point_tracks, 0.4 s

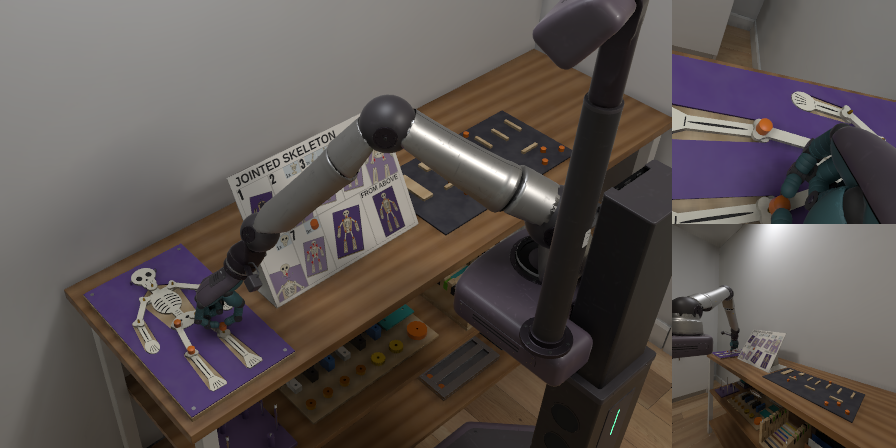R -231 209 1761, 11 79 60, -98 18 -6, 3, tips 17 33 106, 18 58 108, 6 45 64, -10 42 57, -22 41 52. Base. Camera 1364, 0 -75 -66
0: (209.7, 281.2, 1.689)
1: (227.0, 324.4, 1.762)
2: (215.7, 326.6, 1.761)
3: (0.017, 0.033, 0.106)
4: (0.018, 0.058, 0.108)
5: (0.006, 0.045, 0.064)
6: (-0.010, 0.042, 0.057)
7: (-0.022, 0.041, 0.052)
base: (0.000, 0.000, 0.000)

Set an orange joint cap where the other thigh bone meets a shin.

0: (210.0, 284.1, 1.695)
1: (226.7, 327.3, 1.768)
2: (217.1, 329.2, 1.766)
3: (0.017, 0.036, 0.104)
4: (0.020, 0.054, 0.106)
6: (-0.011, 0.042, 0.057)
7: (-0.021, 0.041, 0.052)
